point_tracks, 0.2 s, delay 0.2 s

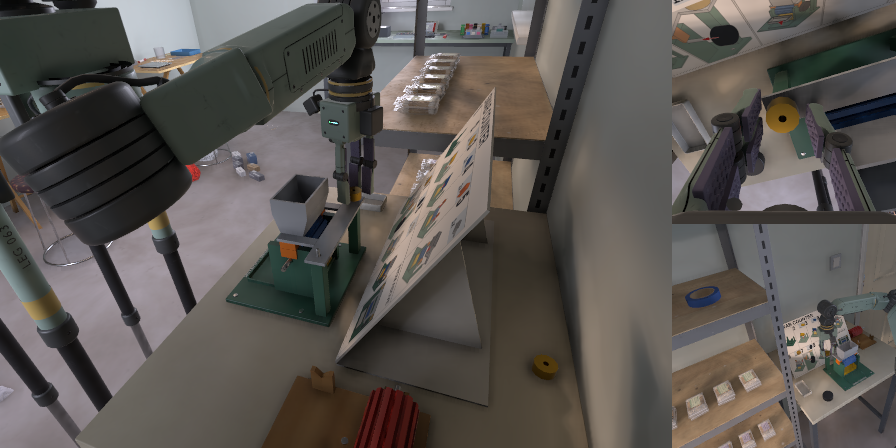R 28 -62 632, 4 84 54, -61 45 -65, 38. Base. Camera 435, -5 -84 -54
0: (350.1, 113.9, 0.567)
1: (361.5, 179.3, 0.651)
2: (341.3, 192.9, 0.613)
base: (0.000, 0.000, 0.000)

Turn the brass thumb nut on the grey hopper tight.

0: (349.9, 114.3, 0.567)
1: (348.3, 178.8, 0.656)
2: (355.5, 194.4, 0.608)
